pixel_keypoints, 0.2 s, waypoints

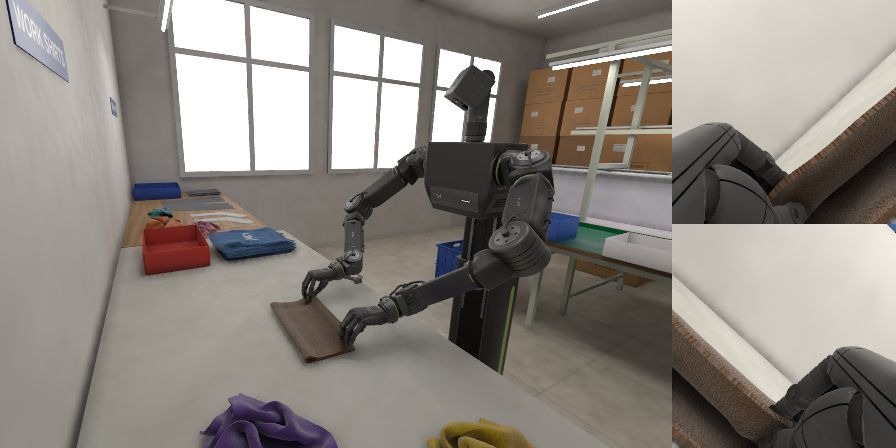R -91 234 1047, -53 84 -12, -66 -50 -56, 0, tips 14 32 106, 22 40 105, 6 42 107, -11 39 103, -23 40 92. L 24 290 828, -58 82 -3, 72 53 44, 0, tips 14 -36 103, 16 -49 105, 4 -49 105, -10 -43 102, -23 -45 92. Base. Camera 514, 3 -97 -24

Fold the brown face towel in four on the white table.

R492562503474611503470607503t502526488i494489495m498492495r500501500l499501500 L536614505511673502507669506t500485493i501511495m500505498r500500500l500500500 B500500500
